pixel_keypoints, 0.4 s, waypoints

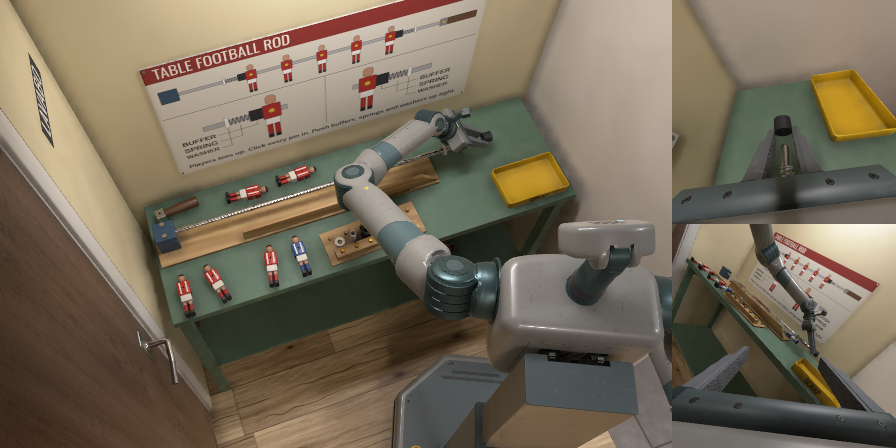R 607 92 1841, -73 -54 42, 55 -83 -11, 128. L 443 -260 2080, 70 9 70, 33 84 -44, 30. Base. Camera 1791, -1 -46 -89

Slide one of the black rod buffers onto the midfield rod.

R760586500 L608367498633382501630374495 B500500500
